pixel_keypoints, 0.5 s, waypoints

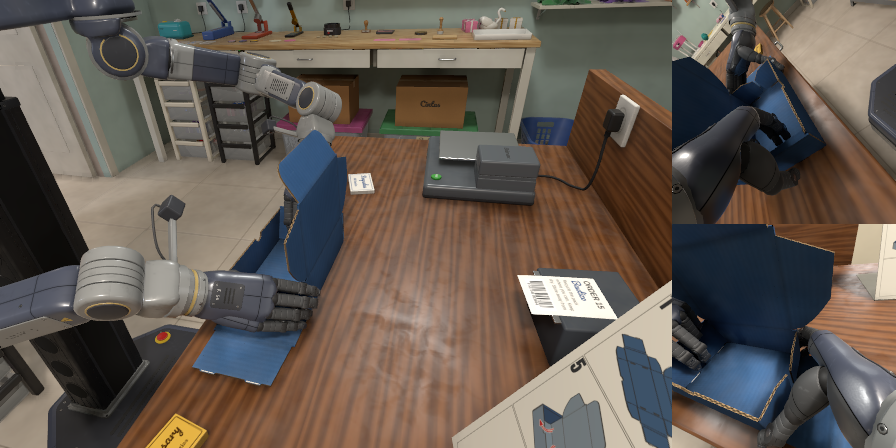R -102 107 616, 20 22 96, 97 8 -22, 96, tips 13 -23 117, 22 120 114, 6 116 121, -11 111 119, -28 110 98. L -63 3 768, 7 85 53, 28 -53 80, 40, tips 15 -19 124, 23 -75 125, 6 -74 125, -10 -40 60, -22 -39 58. Base. Camera 448, -4 -84 -54

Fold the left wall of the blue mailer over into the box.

R405591503403592501471604504t497507502i501492504m499483503r499496502l500500500 L461381473472459475462479480t500500500i500500500m500501500r500498512l501500501 B500500500
